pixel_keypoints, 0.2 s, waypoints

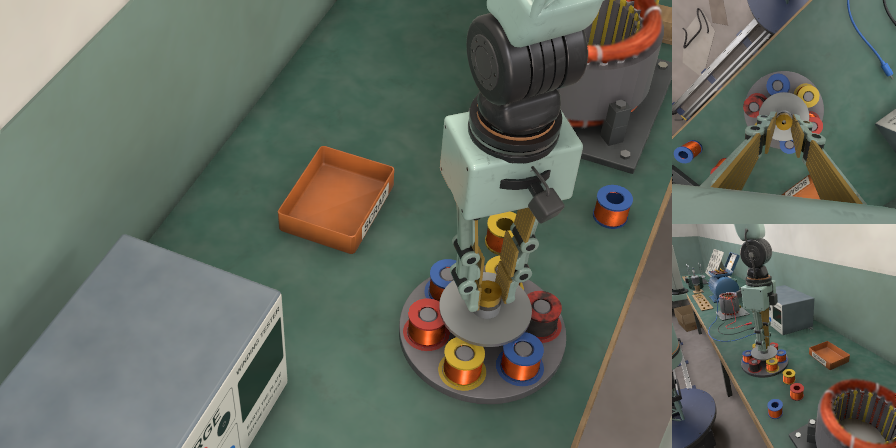R 175 69 1252, 0 67 74, -96 20 -18, 30. Camera 1066, -1 -68 -74

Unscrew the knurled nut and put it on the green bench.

R663482499665576502638601496
